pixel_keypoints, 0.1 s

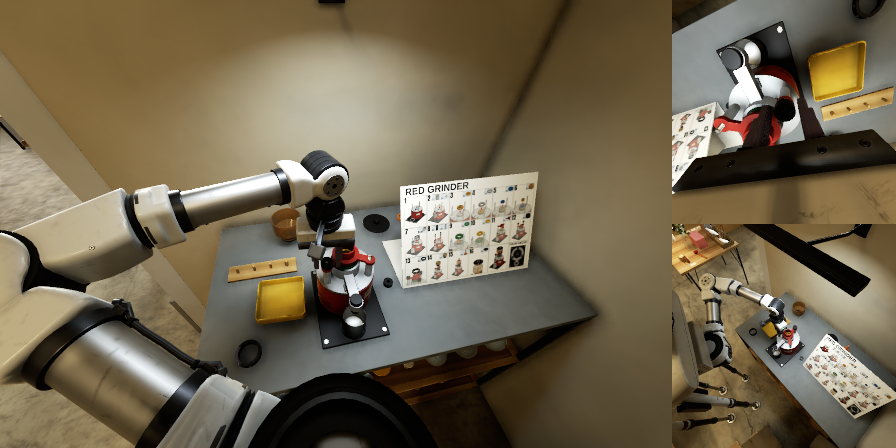R -20 85 536, 0 73 68, -100 7 -7, 37. Base. Head 4 44. Camera 629, 0 -72 -69

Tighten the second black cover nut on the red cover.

R488497500501546518480563482 B500500500
